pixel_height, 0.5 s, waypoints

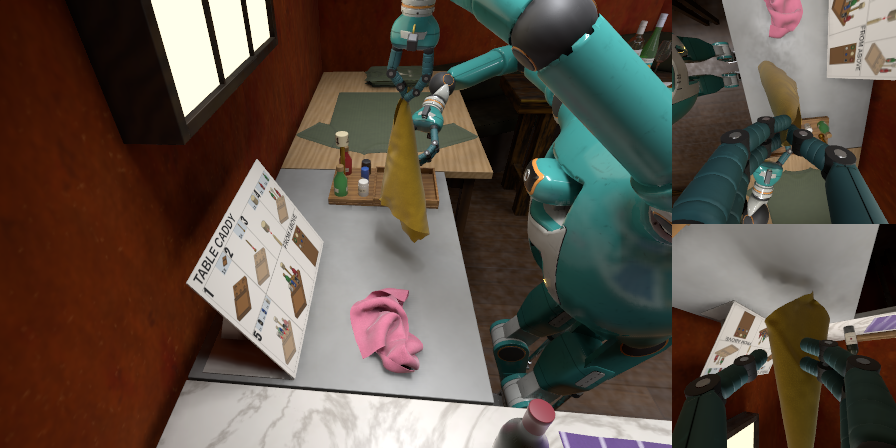R 186 500 940, -42 56 -71, 86 0 -51, 34, tips 0 -27 145, 12 25 146, -12 25 146. L 140 279 805, -2 100 5, -96 -4 27, 0, tips 0 6 146, 12 -1 146, -12 -4 148. Base. Camera 711, -2 61 79, 100 4 0

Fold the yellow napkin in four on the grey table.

R415147196510486494500t500500500i500501500m500500500 L392105392514493501500t500484492i500511495m500515493
